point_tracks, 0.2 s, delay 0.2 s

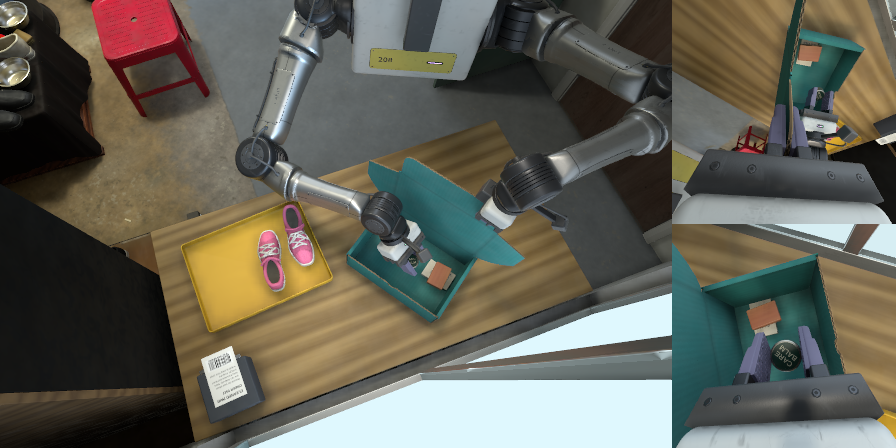R 187 91 1010, 51 66 56, -65 72 -25, 36. L 306 -18 855, -6 29 96, -59 76 -27, 2. Base. Camera 1111, -2 -35 -94
0: (391.5, 228.6, 0.943)
1: (420.3, 252.8, 1.017)
2: (406.3, 270.0, 1.003)
10: (514.5, 192.9, 0.740)
11: (483.9, 218.3, 0.852)
12: (489.4, 210.0, 0.858)
base: (0.000, 0.000, 0.000)

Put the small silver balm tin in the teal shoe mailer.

0: (428.4, 235.3, 0.942)
1: (454.9, 257.8, 1.017)
2: (443.7, 274.5, 1.003)
10: (514.6, 192.9, 0.740)
11: (484.3, 217.9, 0.852)
12: (489.3, 210.4, 0.857)
